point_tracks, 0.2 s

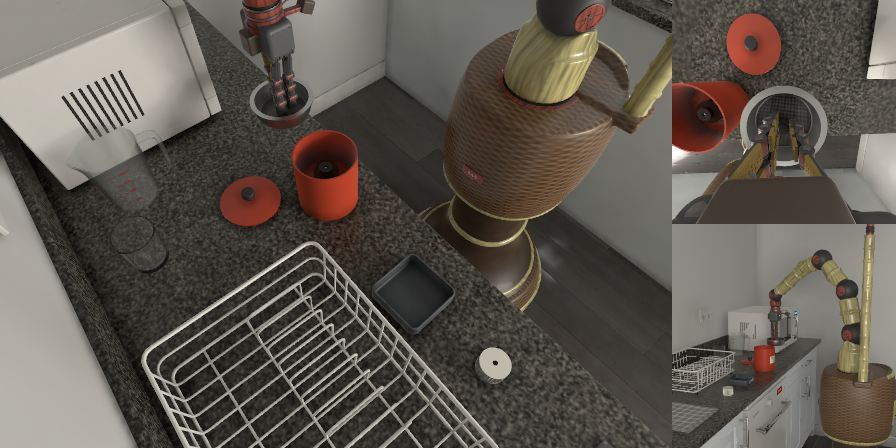R -109 -251 883, 6 54 84, -60 -65 46, 16. Base. Camera 1666, -4 -54 -84
0: (269.9, 44.7, 0.782)
1: (285.5, 102.2, 0.875)
2: (275.8, 93.0, 0.891)
base: (0.000, 0.000, 0.000)

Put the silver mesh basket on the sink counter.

0: (272.5, 67.3, 0.831)
1: (285.9, 118.7, 0.925)
2: (278.1, 111.0, 0.938)
